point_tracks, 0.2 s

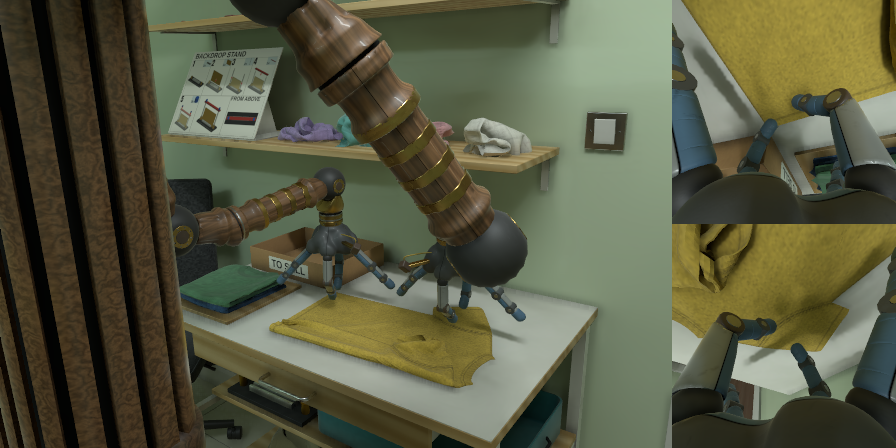R 280 195 1317, 17 89 42, 56 -44 70, 38, tips 0 -28 178, 146 0 157, 0 29 178, -144 0 159. L -3 168 1496, 5 95 32, -22 32 -92, 38, tips 0 29 179, 146 0 157, 0 -29 179, -146 0 158. Base. Camera 617, -4 -96 -28
0: (452.1, 262.9, 1.267)
1: (451.7, 314.9, 1.296)
2: (461.9, 301.3, 1.337)
3: (0.000, -0.028, 0.178)
4: (0.146, 0.000, 0.157)
5: (0.000, 0.029, 0.178)
6: (-0.144, 0.000, 0.159)
10: (331.5, 244.3, 1.458)
11: (331.5, 292.1, 1.469)
12: (336.3, 282.6, 1.523)
13: (0.000, 0.029, 0.179)
14: (0.146, 0.000, 0.157)
15: (0.000, -0.029, 0.179)
16: (-0.146, 0.000, 0.158)
base: (0.000, 0.000, 0.000)

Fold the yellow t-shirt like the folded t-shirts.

0: (452.2, 262.7, 1.267)
1: (451.7, 314.7, 1.296)
2: (461.9, 301.1, 1.337)
6: (-0.146, 0.000, 0.158)
10: (331.5, 244.2, 1.458)
11: (331.5, 292.0, 1.470)
12: (336.3, 282.5, 1.523)
13: (0.000, 0.028, 0.179)
14: (0.146, 0.000, 0.158)
15: (0.000, -0.028, 0.179)
16: (-0.147, 0.000, 0.157)
base: (0.000, 0.000, -0.001)
